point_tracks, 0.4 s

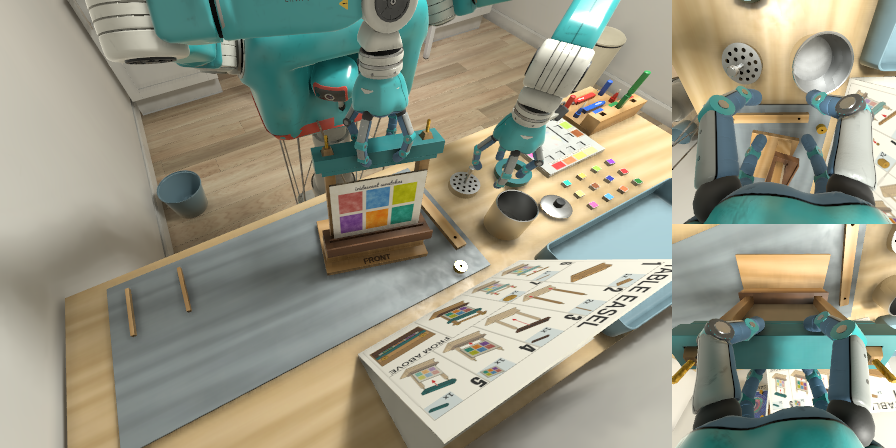R 70 -126 530, 7 70 71, 83 36 -43, 58, tips 0 -36 122, 36 0 123, 0 35 122, -35 0 123. L 338 -114 649, 3 56 83, 95 25 -20, 66, tips 0 40 123, 40 0 123, 0 -39 123, -40 0 123. Base. Camera 646, -2 -55 -83
0: (379.2, 74.8, 0.444)
1: (356.9, 142.5, 0.547)
2: (397.8, 154.6, 0.513)
3: (0.000, -0.036, 0.122)
4: (0.036, 0.000, 0.123)
5: (0.000, 0.035, 0.122)
6: (-0.035, 0.000, 0.123)
10: (526.1, 119.6, 0.550)
11: (520.6, 172.6, 0.640)
12: (477.0, 163.7, 0.657)
13: (0.000, 0.040, 0.123)
14: (0.040, 0.000, 0.123)
15: (0.000, -0.039, 0.123)
16: (-0.040, 0.000, 0.123)
base: (0.000, 0.000, 0.000)

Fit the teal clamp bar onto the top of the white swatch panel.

0: (378.4, 96.4, 0.466)
1: (360.7, 158.8, 0.565)
2: (392.4, 168.9, 0.538)
3: (0.000, -0.010, 0.112)
4: (-0.001, 0.002, 0.106)
5: (0.001, -0.002, 0.105)
6: (0.002, 0.002, 0.106)
10: (526.1, 119.6, 0.550)
11: (520.8, 172.6, 0.640)
12: (476.8, 163.7, 0.658)
15: (0.000, -0.041, 0.123)
